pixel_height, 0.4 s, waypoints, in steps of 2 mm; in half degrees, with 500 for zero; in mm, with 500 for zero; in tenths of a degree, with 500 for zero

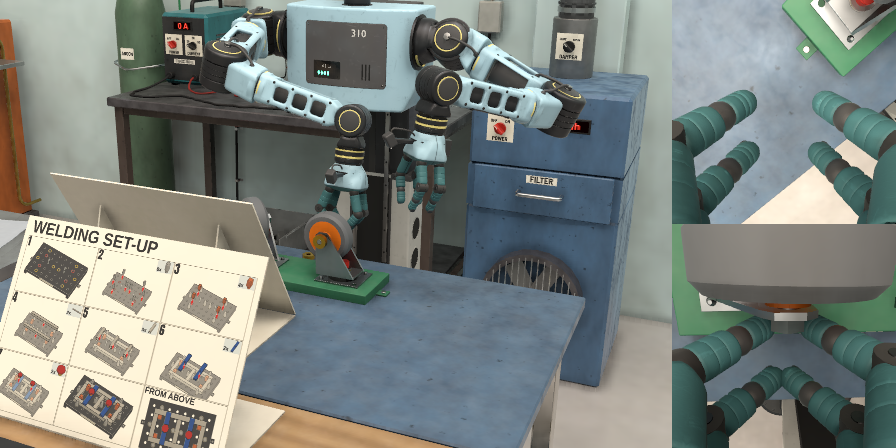R 15 589 1687, -10 98 -15, -91 -3 42, 14, tips 19 -13 130, 19 17 131, -19 5 130, -19 -8 130. L 155 494 1575, -16 99 -6, -36 0 93, 32, tips 18 24 131, 19 -24 131, -19 -24 131, -19 24 131. Base. Camera 1495, 0 33 95, 100 -1 0

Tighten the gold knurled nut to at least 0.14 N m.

R340227453500500500525t500486501i500513500m500517500r500485501 L415200500500499501499t500499499i500500500m500500500r500500500 B500500500
